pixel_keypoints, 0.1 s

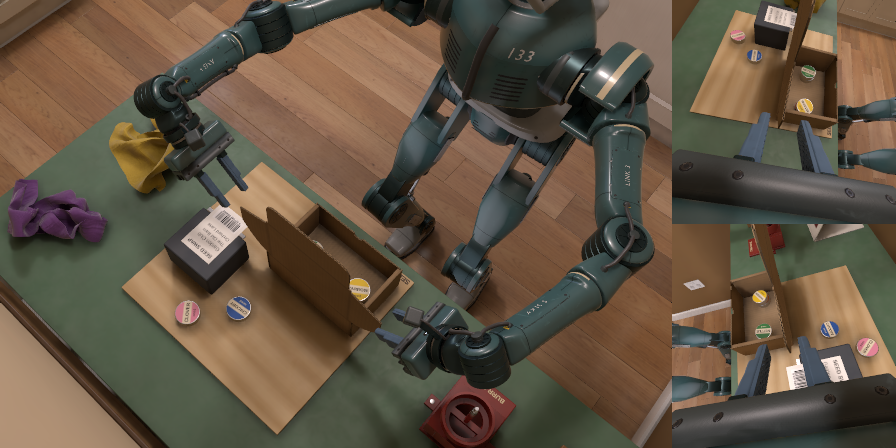R -185 -56 1223, 53 74 41, -67 66 -34, 34. L 90 165 1114, -54 -11 83, 67 -65 35, 34. Base. Camera 1290, 2 -46 -89

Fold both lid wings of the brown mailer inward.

R356374502 L602677503564633503543668503 B500500500
